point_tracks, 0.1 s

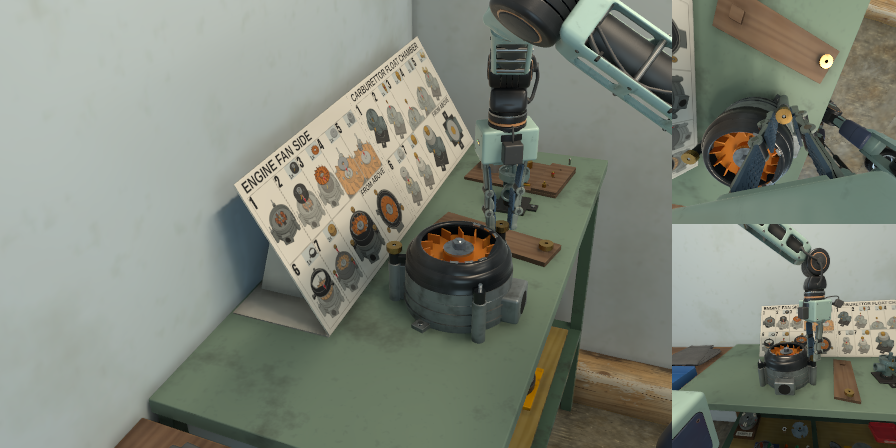R 299 -12 1347, 6 86 50, 100 -9 2, 26. Base. Camera 807, -6 -87 -50
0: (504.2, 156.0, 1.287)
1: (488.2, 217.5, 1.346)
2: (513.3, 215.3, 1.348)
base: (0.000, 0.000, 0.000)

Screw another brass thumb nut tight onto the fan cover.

0: (504.2, 155.4, 1.286)
1: (485.5, 217.2, 1.346)
2: (516.1, 214.6, 1.347)
